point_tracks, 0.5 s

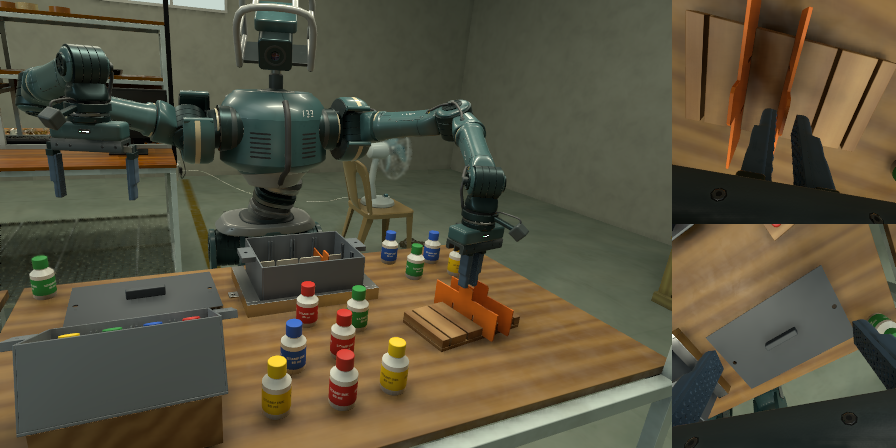R -419 -57 781, -7 95 32, -99 -4 -11, 110. L 273 116 921, -6 94 32, -86 11 -49, 15. Base. Camera 492, 6 -95 -32
0: (88.9, 120.5, 0.743)
1: (134.8, 191.8, 0.787)
2: (56.9, 188.6, 0.774)
10: (476.6, 224.6, 0.882)
11: (461.0, 280.8, 0.912)
12: (473.1, 277.9, 0.929)
base: (0.000, 0.000, 0.000)

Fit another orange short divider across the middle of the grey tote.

0: (88.8, 120.7, 0.743)
1: (134.8, 192.0, 0.787)
2: (56.8, 188.8, 0.774)
10: (474.4, 235.9, 0.889)
11: (461.6, 290.6, 0.923)
12: (468.5, 288.9, 0.933)
